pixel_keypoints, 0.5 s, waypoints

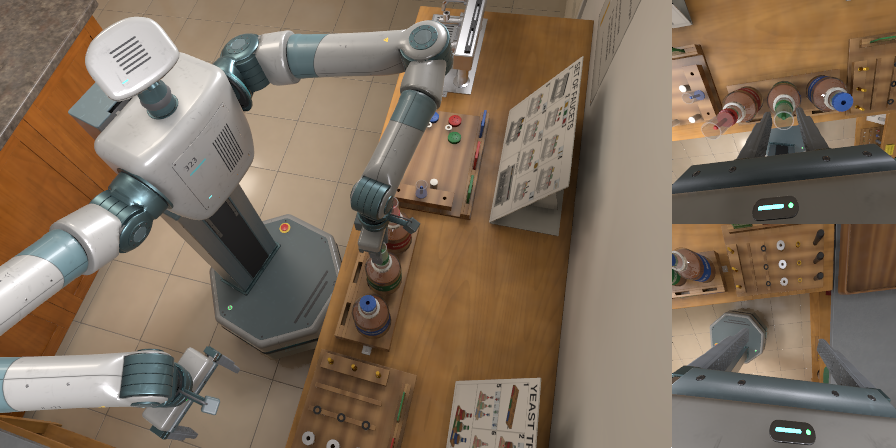R -242 341 955, 14 44 89, -52 80 -31, 128. L 108 63 1200, 14 44 89, -28 88 -39, 46. Base. Camera 1345, -14 -44 -89

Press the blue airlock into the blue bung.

R350747500398709500353812500 L558460480556517481564477483 B500500500
